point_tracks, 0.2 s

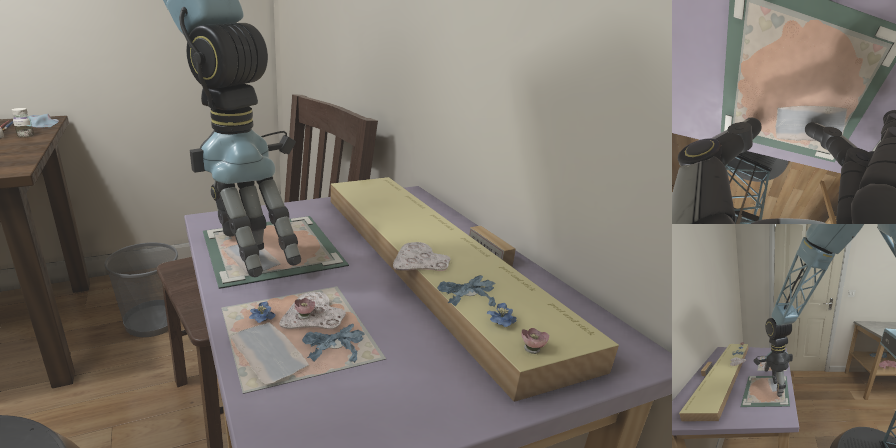R -155 18 782, -3 90 44, 55 39 -74, 59, tips 0 -43 175, 30 125 157, 0 39 176, -30 124 157. Base. Camera 373, 1 -91 -42
0: (234.4, 163.6, 0.729)
1: (229.9, 224.5, 0.811)
2: (249.3, 244.2, 0.753)
3: (0.000, -0.043, 0.175)
4: (0.030, 0.125, 0.157)
5: (0.000, 0.039, 0.176)
6: (-0.030, 0.124, 0.157)
base: (0.000, 0.000, 0.000)

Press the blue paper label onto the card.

0: (234.9, 169.0, 0.731)
1: (228.9, 227.5, 0.817)
2: (249.1, 249.4, 0.757)
3: (0.000, -0.042, 0.176)
5: (0.000, 0.041, 0.179)
